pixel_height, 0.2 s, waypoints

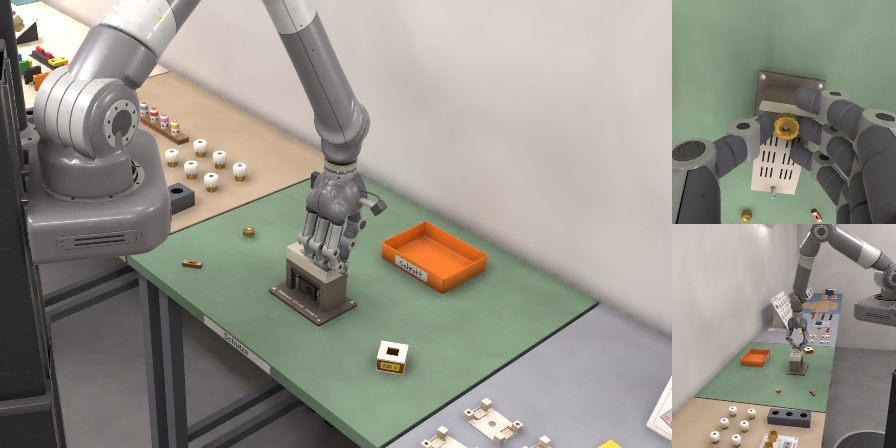R 43 993 1523, 0 100 0, -66 0 -75, 21, tips 0 -21 176, 30 17 177, 0 23 179, -30 18 177. Base. Camera 1123, 2 52 85, 100 -4 0

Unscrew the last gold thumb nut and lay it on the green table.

R335253130500452500485t500509497i500497499m500492498r500498500
